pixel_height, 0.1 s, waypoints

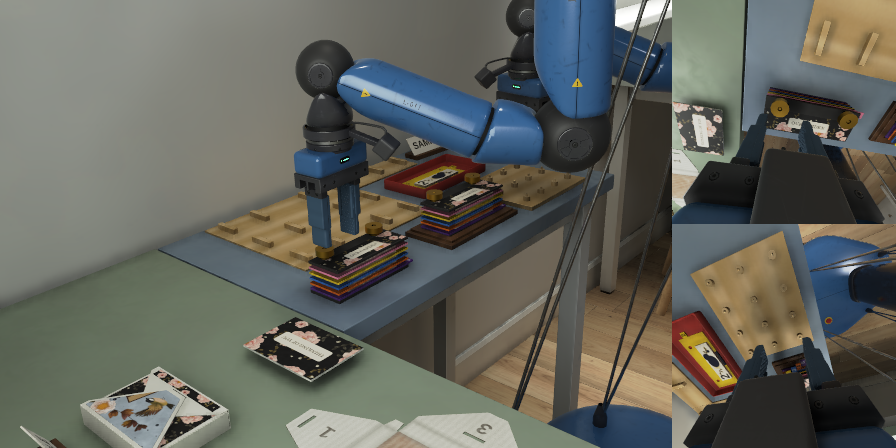R 311 404 1310, 0 100 0, 59 0 -81, 50. L -24 412 980, 0 100 0, 69 0 73, 45. Base. Camera 504, -2 38 93, 100 6 0

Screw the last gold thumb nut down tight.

done
